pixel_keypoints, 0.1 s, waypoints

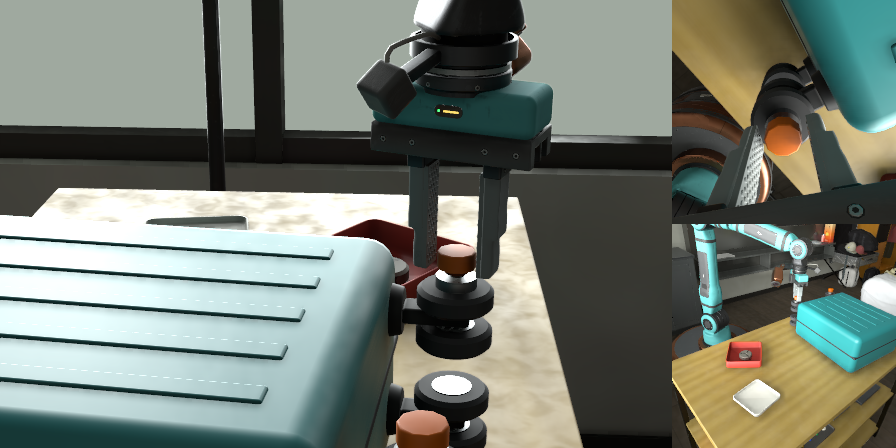R 83 20 776, 0 94 35, -90 -15 42, 35. Camera 463, 0 -94 -35

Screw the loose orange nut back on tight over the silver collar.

R625291500661540519577546482
